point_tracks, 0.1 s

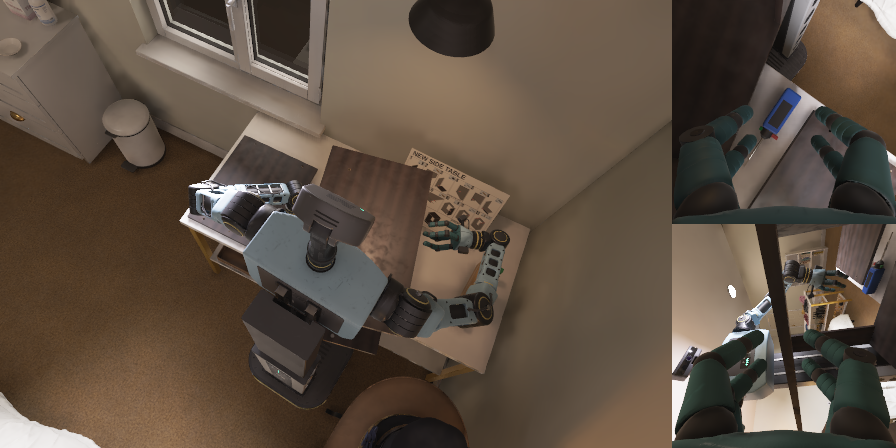R 303 34 1415, -99 -13 -4, -10 52 85, 40, tips 18 -28 131, 19 28 131, -19 29 131, -19 -28 131. L -170 47 1641, -14 69 71, -97 4 -23, 64, tips 18 40 131, 19 -40 131, -19 -40 131, -19 40 131. Base. Camera 2448, 8 -40 -91
0: (465.2, 238.1, 1.420)
1: (431.5, 228.7, 1.390)
2: (426.3, 238.0, 1.441)
3: (0.018, -0.028, 0.131)
4: (0.019, 0.028, 0.131)
5: (-0.019, 0.029, 0.131)
6: (-0.019, -0.028, 0.131)
10: (292.1, 213.1, 1.556)
11: (278.5, 236.1, 1.632)
12: (300.9, 235.1, 1.651)
13: (0.018, 0.040, 0.131)
14: (0.019, -0.040, 0.131)
15: (-0.019, -0.040, 0.131)
16: (-0.019, 0.040, 0.131)
base: (0.000, 0.000, 0.000)

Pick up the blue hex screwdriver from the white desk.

0: (465.2, 238.0, 1.420)
1: (431.5, 228.6, 1.390)
2: (426.2, 237.9, 1.441)
3: (0.018, -0.029, 0.131)
10: (290.6, 220.1, 1.561)
11: (277.7, 237.6, 1.653)
12: (300.1, 238.8, 1.663)
13: (0.018, 0.041, 0.131)
